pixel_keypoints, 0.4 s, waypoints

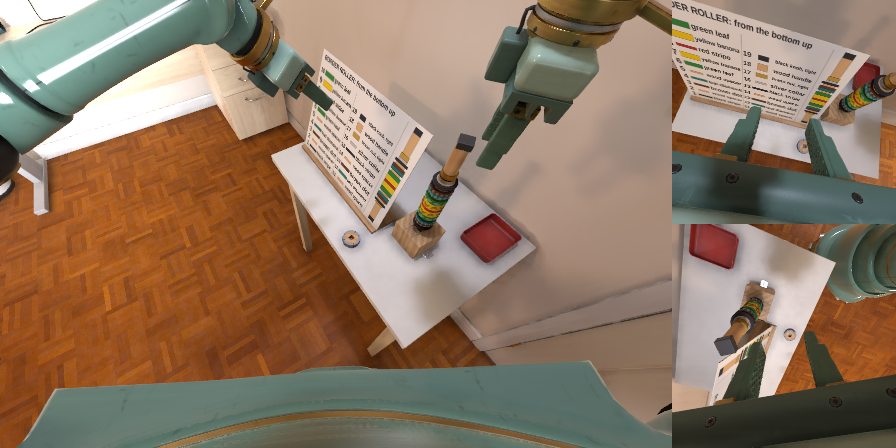R 193 -98 316, 0 53 85, -41 77 -48, 42. L -35 -228 449, 53 8 84, 57 70 -43, 48. Base. Camera 1329, 0 -53 -85

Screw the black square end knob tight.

done
